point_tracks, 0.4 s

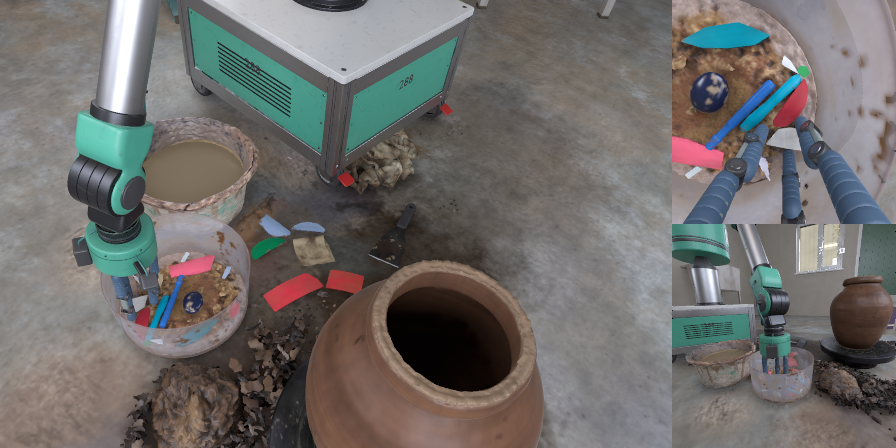R -364 142 931, -14 68 72, -13 71 -69, 40. Camera 855, 10 -66 -74
0: (126.5, 259.2, 0.844)
1: (143.0, 287.2, 0.952)
2: (129.8, 313.8, 0.910)

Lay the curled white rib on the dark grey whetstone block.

0: (127.0, 260.3, 0.847)
1: (143.4, 288.3, 0.954)
2: (130.1, 314.7, 0.913)
